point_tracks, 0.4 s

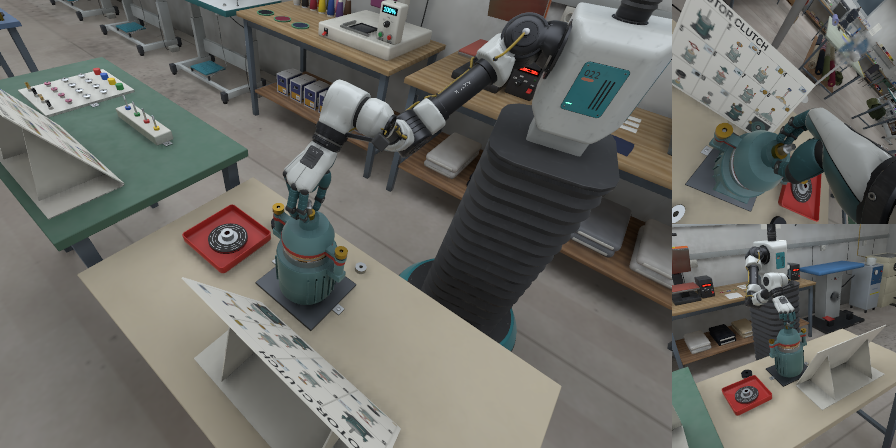R -54 -28 716, -8 70 71, -64 51 -57, 26, tips 14 26 124, 24 67 125, 6 67 125, -10 43 56, -22 42 51. Base. Camera 770, 8 -70 -71
0: (311.0, 162.1, 0.630)
1: (316.5, 204.2, 0.729)
2: (301.2, 214.9, 0.702)
3: (0.014, 0.026, 0.124)
4: (0.024, 0.067, 0.125)
5: (0.006, 0.067, 0.125)
6: (-0.010, 0.043, 0.056)
7: (-0.022, 0.042, 0.051)
base: (0.000, 0.000, 0.000)

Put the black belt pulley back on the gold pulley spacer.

0: (299.5, 150.6, 0.625)
1: (311.6, 192.1, 0.730)
2: (285.5, 207.7, 0.690)
3: (0.015, 0.008, 0.124)
4: (0.023, 0.085, 0.125)
5: (0.006, 0.085, 0.125)
6: (-0.010, 0.041, 0.062)
7: (-0.022, 0.040, 0.055)
